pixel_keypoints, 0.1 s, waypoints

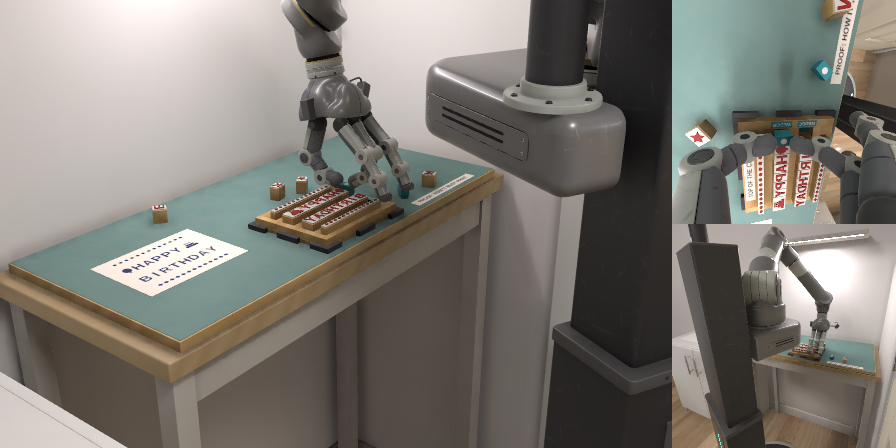R 18 -63 1365, 18 95 25, 76 2 -64, 14, tips 0 -21 157, 30 94 176, 0 17 160, -30 95 176. Base. Camera 1387, -1 -92 -39

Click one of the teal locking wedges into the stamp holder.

R497336500506444497515445504t500502499i500501500m500496498r500500500 B500500500
